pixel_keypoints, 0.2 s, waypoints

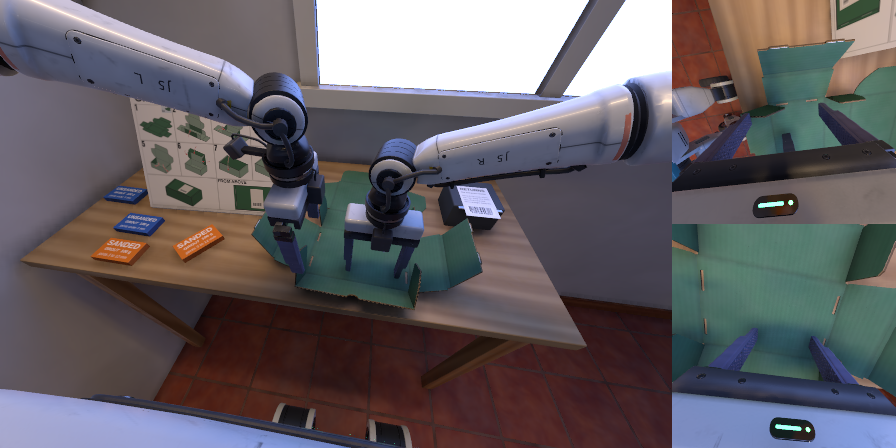R 82 97 499, 0 68 74, 98 13 -12, 96. L -62 29 461, 2 62 79, 16 -78 61, 126. Base. Head 8 47. Camera 1245, 0 -68 -73

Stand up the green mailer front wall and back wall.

R542519520508564514563574515 L463446521479466514465548547 B500500500
